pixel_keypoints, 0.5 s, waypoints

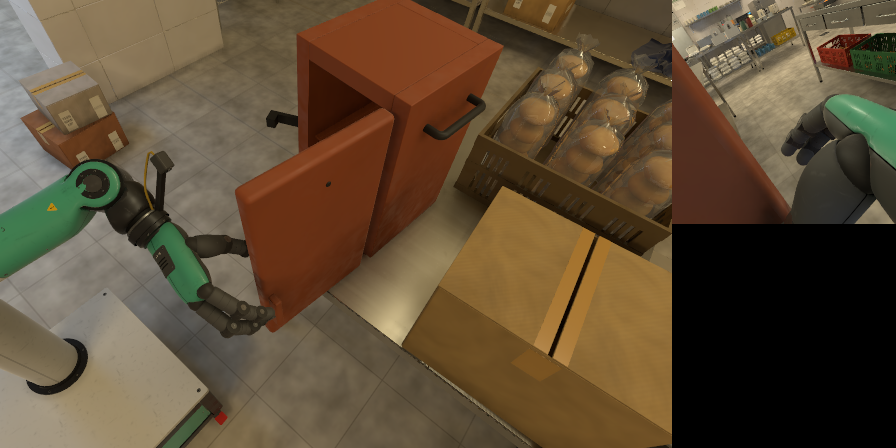R -124 94 608, 76 25 60, 17 81 -56, 90, tips 22 2 153, 30 113 155, 6 113 155. Camera 820, 7 -58 -81

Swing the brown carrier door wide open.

R399652417468613427477716423t500500500i500500500m500500500
